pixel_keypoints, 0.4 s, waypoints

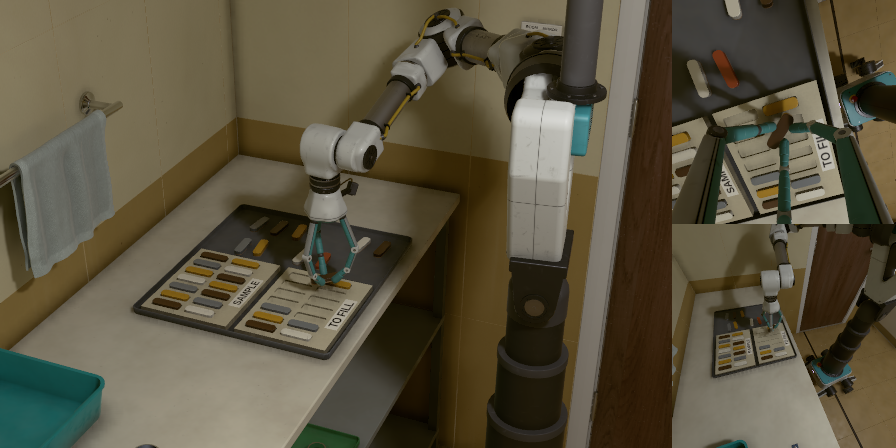R -18 107 2152, 1 87 49, 33 46 -83, 21, tips 0 -20 199, 13 8 198, -13 8 198. Base. Camera 1188, -1 -88 -48

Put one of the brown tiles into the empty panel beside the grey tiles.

R475528469478602468474612473t500507498i499495499m501494499 B500500500
